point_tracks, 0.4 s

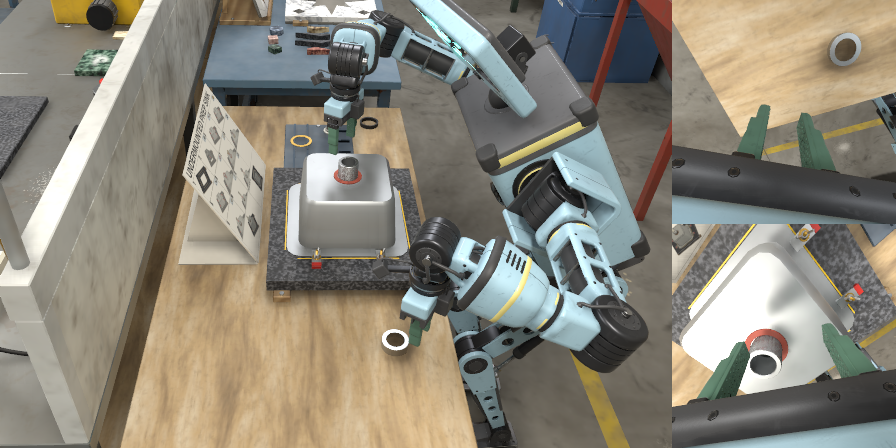R 15 -200 1549, -4 77 64, 47 -55 69, 80. L 152 194 1169, -4 77 64, 50 -54 68, 31. Base. Camera 1076, 3 -77 -63
0: (343.6, 94.5, 1.472)
1: (331.3, 149.2, 1.515)
2: (350.7, 130.0, 1.583)
10: (427.3, 283.3, 1.093)
11: (424.5, 321.5, 1.186)
12: (413.0, 339.8, 1.151)
base: (0.000, 0.000, 0.000)

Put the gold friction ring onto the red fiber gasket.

0: (329.2, 84.5, 1.573)
1: (318.1, 136.0, 1.615)
2: (336.9, 118.5, 1.684)
10: (427.3, 283.0, 1.093)
11: (424.5, 321.3, 1.186)
12: (413.0, 339.6, 1.152)
